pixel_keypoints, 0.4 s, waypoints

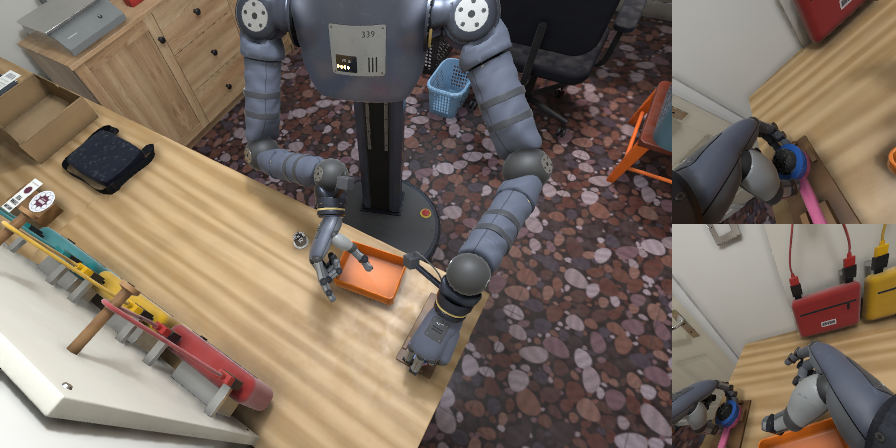R 26 116 791, 58 81 10, -77 58 -26, 57, tips 15 -2 124, 15 96 126, 6 44 74, -10 40 66, -22 39 60. L 179 258 799, 12 53 84, 59 -72 37, 47, tips 14 -16 124, 24 -78 125, 6 -77 125, -10 -40 60, -21 -40 54. Base. Camera 871, -12 -52 -84

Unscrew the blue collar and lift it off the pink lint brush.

R478513500527565501496602499t500500501i500500500m500500500r500500500l500500500 L589660500581666502588704498t502485498i499508499m501508498r500499497l500499497 B500500500
